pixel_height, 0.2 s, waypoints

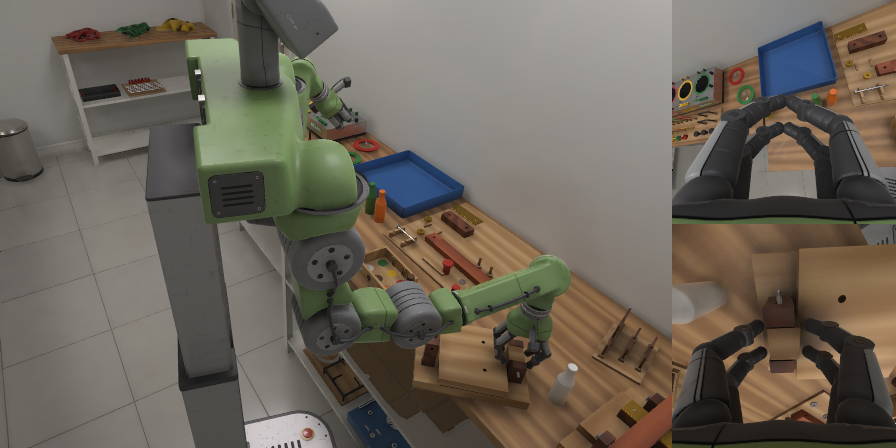R 456 889 713, 0 100 0, -98 0 22, 43, tips 18 -29 146, 18 29 146, -18 30 147, -18 -29 146. L 49 601 1355, 49 71 51, 37 35 -86, 0, tips 18 8 145, 18 -5 146, -18 -6 146, -18 6 146. Base. Camera 961, 2 59 80, 100 -4 0

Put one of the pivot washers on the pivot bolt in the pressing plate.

R516351085500500500501t500500500i500500500m500500500r500500500 L343118359t500497499i500504499m500504499r500497498 B500500500
